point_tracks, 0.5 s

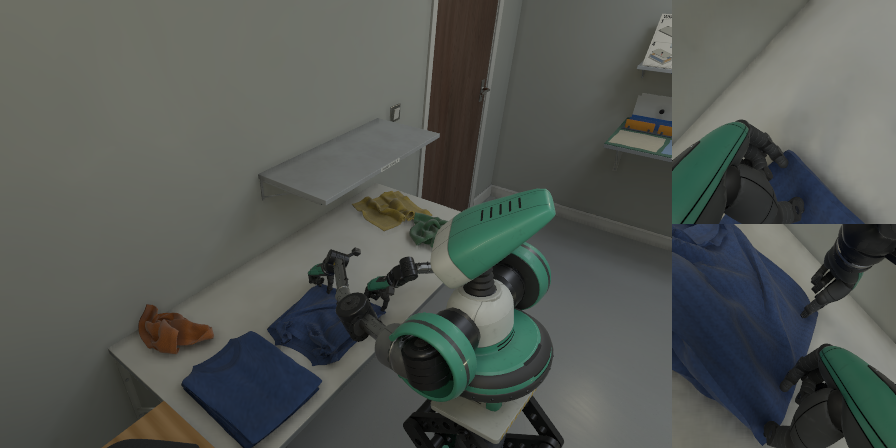R 142 291 1695, 2 84 54, -87 -26 43, 22, tips 15 21 124, 15 73 125, 6 44 75, -10 40 66, -21 39 60. L -45 237 1788, 2 85 52, 63 40 -67, 22, tips 15 -21 124, 15 -72 125, 6 -44 74, -10 -40 66, -21 -39 59. Base. Camera 1170, -2 -85 -53
0: (376.0, 278.5, 1.630)
1: (380.4, 306.7, 1.686)
2: (369.6, 302.8, 1.704)
3: (0.015, 0.021, 0.124)
4: (0.015, 0.073, 0.125)
5: (0.006, 0.044, 0.075)
6: (-0.010, 0.040, 0.066)
7: (-0.021, 0.039, 0.060)
10: (322.0, 260.3, 1.725)
11: (326.5, 288.9, 1.774)
12: (319.7, 283.5, 1.802)
13: (0.015, -0.021, 0.124)
14: (0.015, -0.072, 0.125)
15: (0.006, -0.044, 0.074)
16: (-0.010, -0.040, 0.066)
17: (-0.021, -0.039, 0.059)
base: (0.000, 0.000, 0.000)

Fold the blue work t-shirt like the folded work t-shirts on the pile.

0: (376.0, 280.1, 1.633)
1: (380.3, 308.2, 1.689)
2: (369.7, 304.2, 1.707)
3: (0.015, 0.022, 0.124)
4: (0.015, 0.072, 0.125)
7: (-0.021, 0.039, 0.059)
10: (321.7, 261.8, 1.729)
11: (326.2, 290.4, 1.777)
12: (319.3, 284.8, 1.806)
14: (0.015, -0.074, 0.126)
